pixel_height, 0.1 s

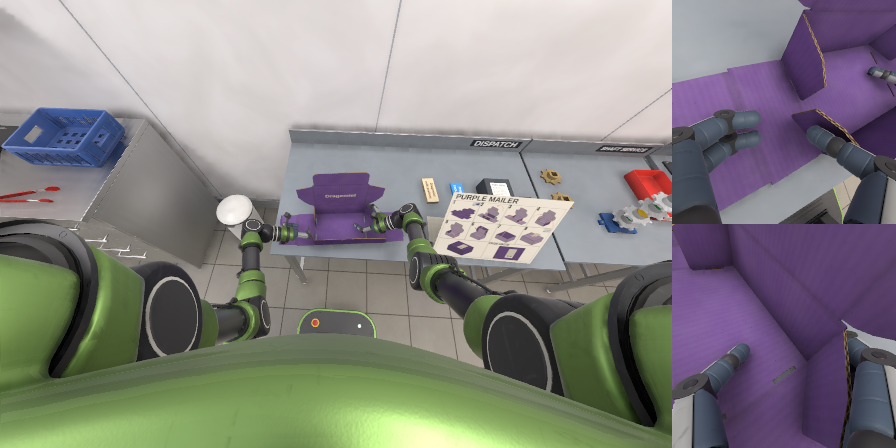R 117 912 494, -64 51 58, 49 -32 81, 76, tips 0 -47 145, 12 46 147, -12 46 147. L -147 903 419, 46 75 49, 87 -25 -43, 45, tips 0 31 129, 12 -31 131, -12 -30 131. Base. Camera 944, 0 90 44, 100 0 0

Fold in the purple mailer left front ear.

R360216025501501498497t500499500i500494500m500499500 L307227040500511482501t500500500i500500500m500500500 B500500500
